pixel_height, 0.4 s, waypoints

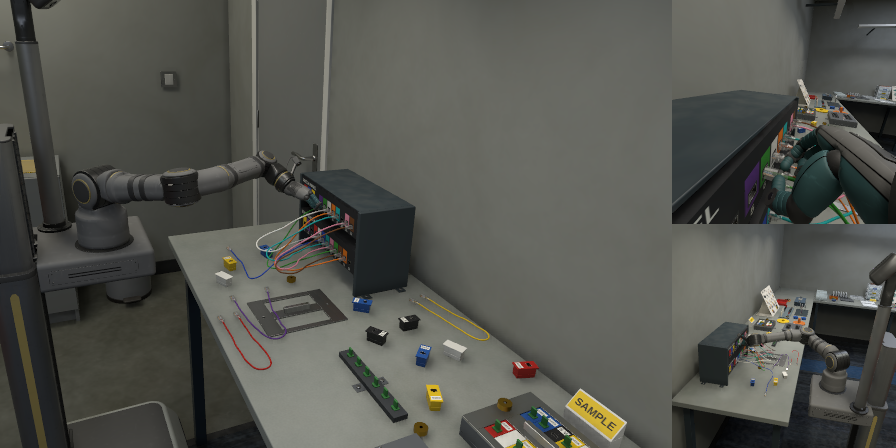R -19 520 1455, 68 72 14, 36 -16 -92, 2, tips 15 28 90, 15 48 91, 5 36 56. Base. Camera 706, 2 36 93, 100 -5 0

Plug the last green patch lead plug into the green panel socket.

R322209184500501500498t502514492i503487491m500501498 B500500500
